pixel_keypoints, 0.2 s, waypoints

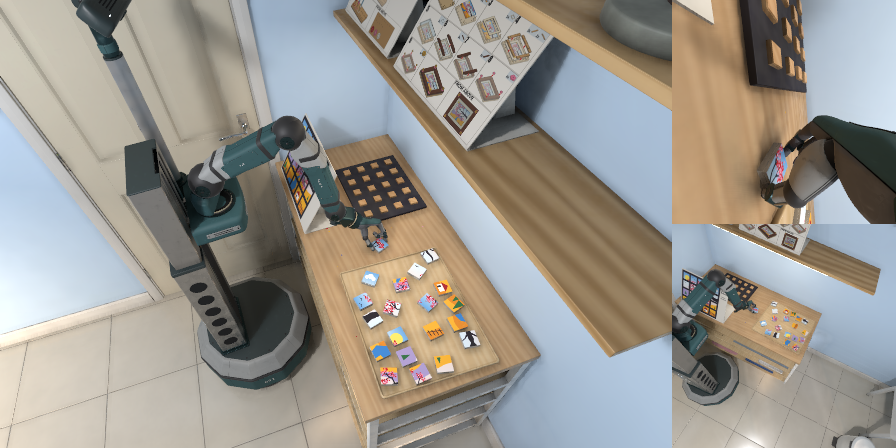R 164 74 1518, 41 86 29, 79 -50 36, 30, tips 15 15 124, 15 76 125, 6 44 71. Base. Camera 1227, -6 -65 -76

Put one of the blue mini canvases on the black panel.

R535483494539527505547521500t500505499i500494499m500500498 B500500500
